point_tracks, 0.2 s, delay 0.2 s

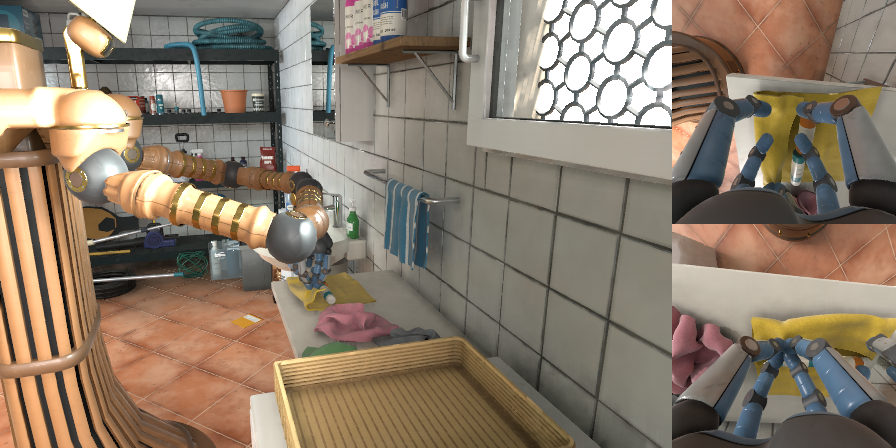R -75 180 1473, 1 97 25, 43 -23 87, 2, tips 0 -11 179, 9 0 178, -1 11 178, -13 3 180. L -110 144 1630, 0 97 26, 43 -23 87, 55, tips 0 38 179, 38 0 178, 0 -37 179, -37 0 179. Base. Camera 611, -1 -97 -25
0: (309.6, 244.5, 1.442)
1: (308.7, 283.2, 1.463)
2: (312.2, 280.7, 1.483)
3: (0.000, -0.011, 0.179)
4: (0.009, 0.000, 0.178)
5: (-0.001, 0.011, 0.178)
6: (-0.013, 0.003, 0.180)
10: (301.6, 231.3, 1.600)
11: (307.7, 262.0, 1.663)
12: (296.8, 269.0, 1.598)
13: (0.000, 0.038, 0.179)
14: (0.038, 0.000, 0.178)
15: (0.000, -0.037, 0.179)
16: (-0.037, 0.000, 0.179)
base: (0.000, 0.000, 0.000)

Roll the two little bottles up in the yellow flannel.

0: (309.6, 245.3, 1.445)
1: (308.9, 283.8, 1.467)
2: (312.0, 281.6, 1.484)
3: (0.000, 0.004, 0.169)
4: (-0.013, 0.000, 0.164)
5: (0.000, -0.009, 0.165)
6: (0.011, 0.000, 0.165)
10: (300.7, 234.1, 1.597)
11: (305.9, 265.4, 1.655)
12: (296.9, 271.2, 1.601)
13: (0.000, 0.031, 0.179)
14: (0.031, 0.000, 0.178)
15: (0.000, -0.029, 0.179)
16: (-0.029, 0.000, 0.179)
